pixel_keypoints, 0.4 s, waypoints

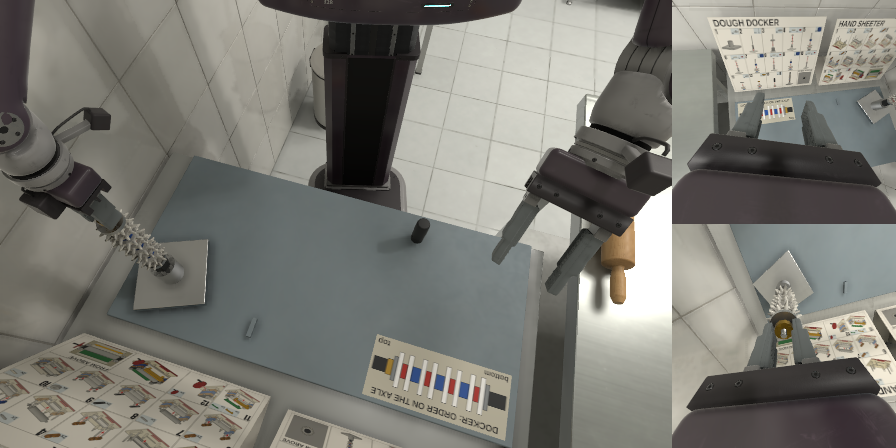R -357 -14 591, -1 43 90, 93 34 -15, 25. L 214 47 433, -40 85 36, -83 -49 24, 53. Base. Camera 849, 1 -42 -91

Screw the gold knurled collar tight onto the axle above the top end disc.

R216420503266469509267500495 L758417500 B500500500
